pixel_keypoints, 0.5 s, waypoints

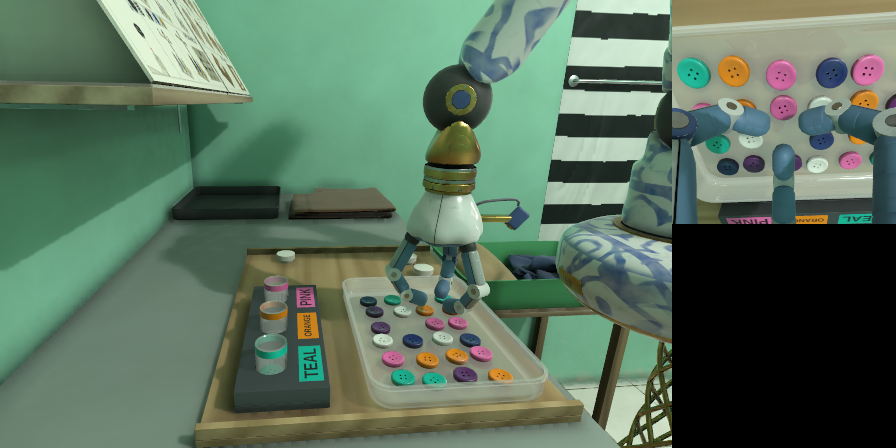R 130 103 532, -2 96 28, -46 24 -85, 25, tips 0 -20 132, 18 10 133, -18 10 133. Base. Camera 1092, 2 -96 -28

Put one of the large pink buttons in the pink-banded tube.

R606521518601641513592662521t500500500i500500500m500500500 B500500500
